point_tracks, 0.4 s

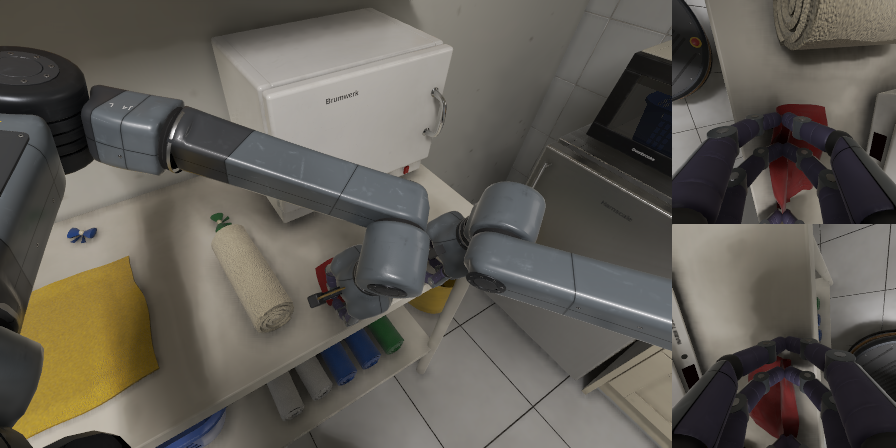R 184 77 713, -18 32 93, 37 90 -24, 0, tips 22 -4 176, 22 8 177, -22 8 177, -22 -8 177. L 19 131 661, -19 32 93, -37 -90 24, 0, tips 22 5 177, 22 -13 177, -22 -7 176, -22 5 176. Head 14 47. Camera 609, 0 -68 -73
0: (452.8, 244.9, 0.602)
1: (421.7, 255.8, 0.716)
2: (425.9, 264.7, 0.711)
3: (0.022, -0.004, 0.176)
4: (0.022, 0.008, 0.177)
5: (-0.022, 0.008, 0.177)
6: (-0.022, -0.008, 0.177)
10: (360.7, 281.1, 0.550)
11: (342.8, 286.6, 0.664)
12: (346.7, 296.4, 0.659)
13: (0.022, 0.005, 0.177)
14: (0.022, -0.013, 0.177)
15: (-0.022, -0.007, 0.176)
16: (-0.022, 0.005, 0.176)
head: (0.249, 0.821)

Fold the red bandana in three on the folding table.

0: (446.0, 238.5, 0.614)
1: (418.9, 255.5, 0.725)
2: (423.4, 264.1, 0.719)
3: (0.022, 0.021, 0.162)
4: (0.022, -0.028, 0.155)
5: (-0.022, -0.028, 0.155)
6: (-0.022, 0.028, 0.155)
10: (356.5, 274.8, 0.560)
11: (342.2, 286.8, 0.672)
12: (346.3, 296.3, 0.665)
13: (0.022, -0.020, 0.162)
14: (0.022, 0.024, 0.156)
15: (-0.022, 0.026, 0.156)
16: (-0.022, -0.028, 0.155)
